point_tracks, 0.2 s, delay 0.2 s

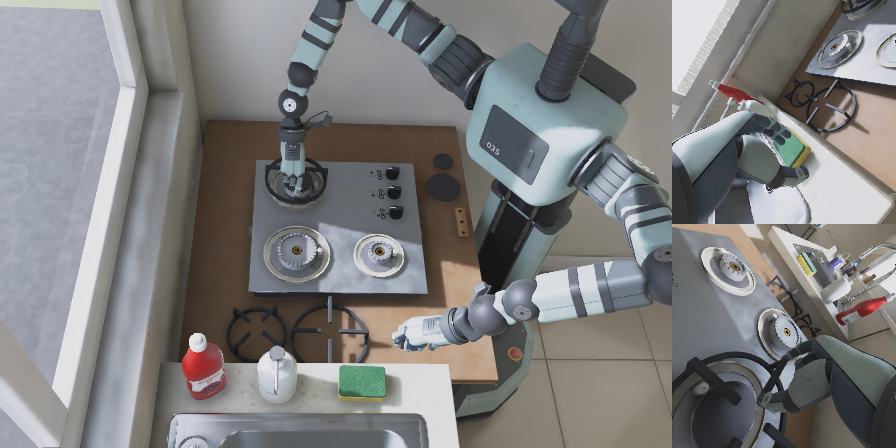R -96 -101 1655, -7 54 84, 2 84 -54, 35, tips 13 8 105, 13 72 105, 5 38 53, -9 36 47. L 158 232 1318, -6 58 81, 99 16 -4, 43, tips 13 -11 104, 20 -67 105, 5 -67 105, -8 -34 56. Base. Camera 1429, 6 -58 -81
0: (296.6, 150.4, 1.555)
1: (295.6, 172.4, 1.670)
2: (295.3, 190.5, 1.641)
3: (0.013, 0.008, 0.105)
4: (0.013, 0.072, 0.105)
5: (0.005, 0.038, 0.053)
6: (-0.009, 0.036, 0.047)
10: (427.0, 313.7, 1.220)
11: (432.7, 345.4, 1.316)
12: (400.5, 340.1, 1.319)
13: (0.013, -0.011, 0.104)
14: (0.020, -0.067, 0.105)
15: (0.005, -0.067, 0.105)
16: (-0.008, -0.034, 0.056)
base: (0.000, 0.000, 0.000)

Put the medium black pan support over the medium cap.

0: (298.3, 155.6, 1.565)
1: (297.2, 178.5, 1.678)
2: (297.0, 191.7, 1.657)
3: (0.014, 0.033, 0.101)
4: (0.015, 0.047, 0.102)
10: (427.3, 313.9, 1.220)
11: (433.0, 345.5, 1.316)
12: (400.5, 340.2, 1.319)
14: (0.020, -0.068, 0.105)
16: (-0.009, -0.033, 0.056)
